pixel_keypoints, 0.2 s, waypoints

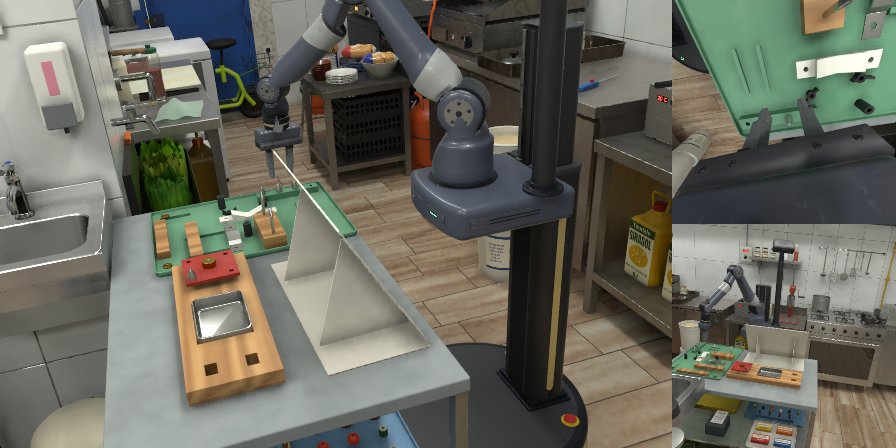R -145 -139 1682, 5 90 44, -91 22 -35, 40. Base. Camera 1556, -8 -90 -43

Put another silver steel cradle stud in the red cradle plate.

R447358527462419525441424527 B500500500
